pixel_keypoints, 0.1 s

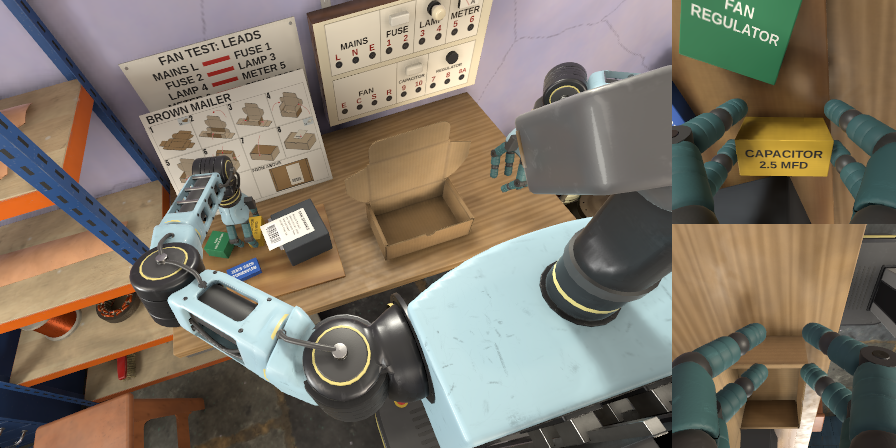R 381 -101 798, -7 61 79, 28 77 -57, 26, tips 19 -21 131, 19 21 131, -19 22 131, -19 -22 131. L -225 17 925, 13 56 82, -8 -82 57, 56, tips 19 38 131, 19 -35 131, -19 -42 131, -19 42 131. Base. Camera 1559, -12 -56 -82

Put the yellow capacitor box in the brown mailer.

R697366500663418502676444498i500501500m500500500r500500500 L391456476409485477407517481t500502500i500495500m500502500r500498500 B500500500
